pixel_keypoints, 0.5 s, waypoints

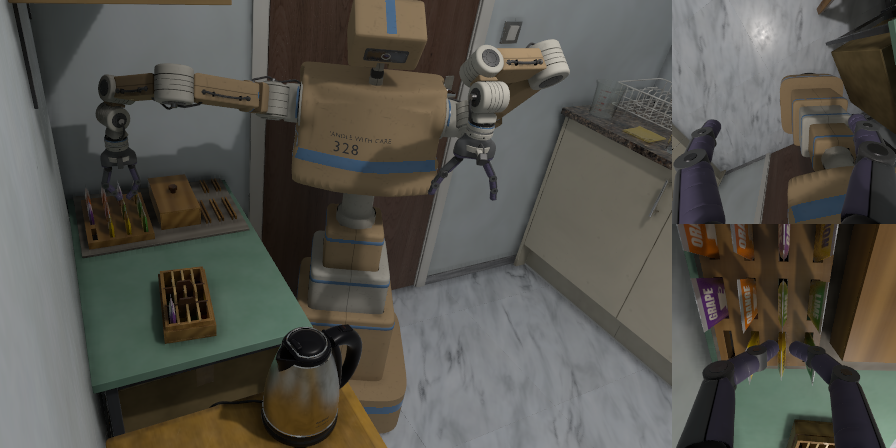R -603 -82 1529, -9 84 53, 90 -15 40, 10, tips 0 -13 146, 0 13 147. L 303 -75 1280, -10 83 54, -99 -9 -5, 126, tips 0 75 146, 0 -74 147. Base. Camera 937, 10 -83 -54

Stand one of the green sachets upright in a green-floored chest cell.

R281390516282447517290446515i500500500 L637383500595447500655455500 B500501500
